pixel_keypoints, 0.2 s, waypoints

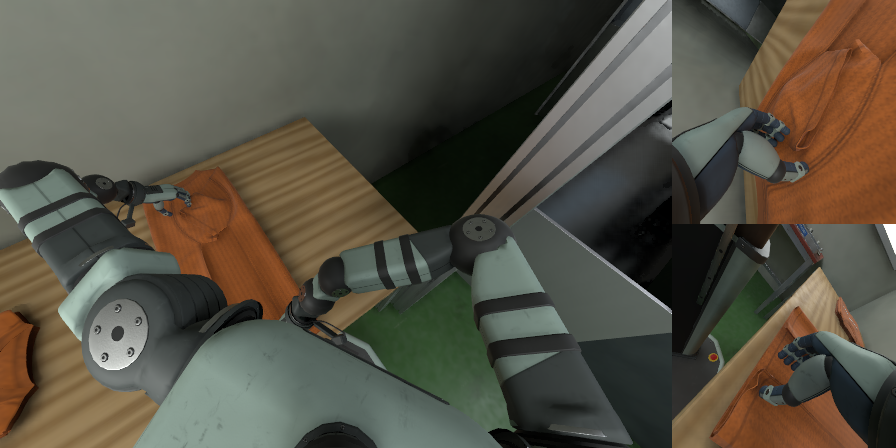R -111 278 590, -1 50 87, -84 46 -27, 45, tips 13 11 105, 18 68 105, 3 68 105, -11 68 102. L -488 -48 769, -5 44 90, -77 56 -32, 44, tips 13 -11 104, 18 -68 105, 3 -67 105, -11 -67 103. Base. Head 25 60. Camera 676, 0 -50 -87

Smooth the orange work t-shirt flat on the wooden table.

R443664497466659499440686496t500500500i500501500m500500500r500500500 L320441497331485495354465499t499501500i500500500m500500500r500500500 B500500500
